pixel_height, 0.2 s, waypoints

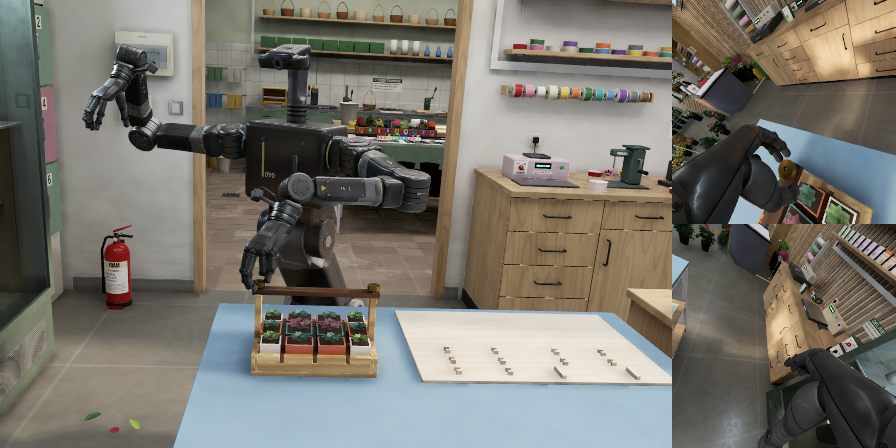R -656 211 1820, 0 100 0, -47 0 -88, 96, tips 15 -12 123, 21 106 124, 4 106 125, -13 107 122, -28 104 102. L -147 479 1283, 0 100 1, 55 -1 84, 39, tips 15 -20 124, 23 -74 126, 6 -74 125, -10 -40 64, -21 -39 59. Base. Camera 657, 1 26 97, 100 -5 0

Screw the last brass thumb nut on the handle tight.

R110124446500500500500 L258280178500447500501t501501500i500500500m500500500r500500502l500500500 B500500500
